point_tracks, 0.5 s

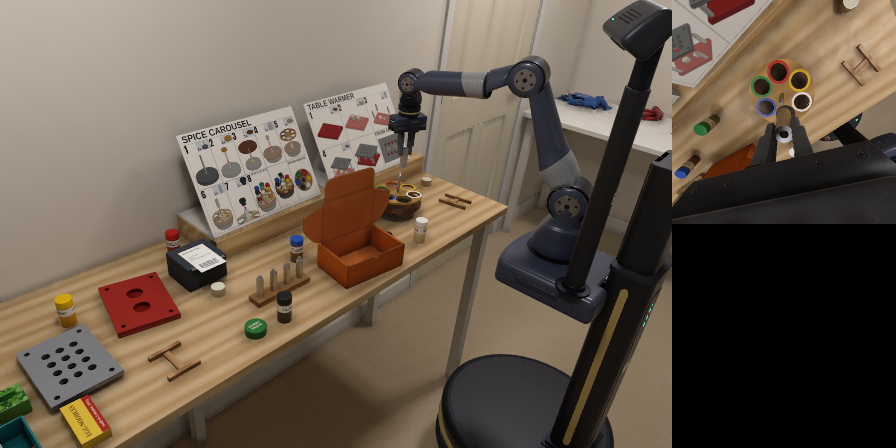R 220 -234 1745, -4 86 51, 92 -17 35, 22. Base. Camera 902, 5 -86 -50
0: (407.6, 113.9, 1.684)
1: (397.9, 150.8, 1.738)
2: (409.3, 149.3, 1.752)
base: (0.000, 0.000, 0.000)

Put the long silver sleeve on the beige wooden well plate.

0: (404.3, 119.1, 1.705)
1: (396.3, 155.1, 1.760)
2: (404.7, 154.0, 1.771)
